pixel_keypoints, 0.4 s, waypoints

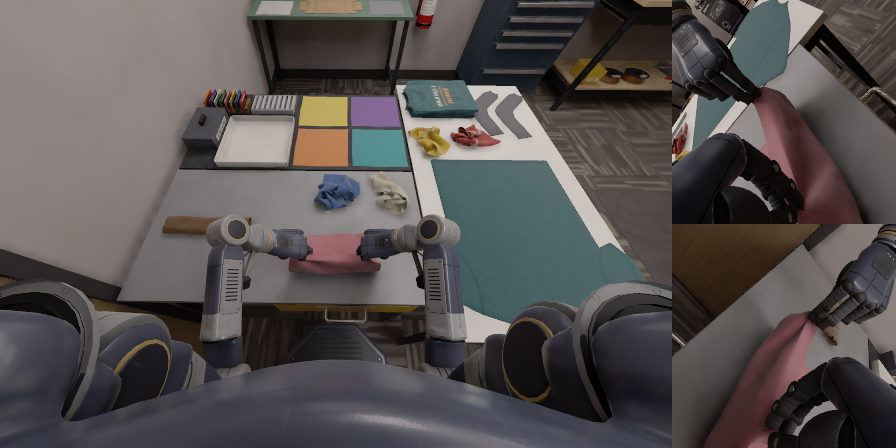R 102 93 681, 0 30 96, -100 0 0, 0, tips 15 43 124, 25 56 126, 8 55 126, -10 43 56, -22 42 51. L -113 93 680, 0 30 96, -100 0 0, 0, tips 14 -45 123, 24 -54 126, 6 -57 125, -11 -43 56, -22 -42 51. Base. Head 0 60. Camera 1530, 0 -50 -87

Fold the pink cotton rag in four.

R537520540535532535528532535t502520491i497490496m498489494r500500500l500500500 L454522539459534534465535534t504483493i497511496m499509496r500500500l501501500 B500501500 E501500
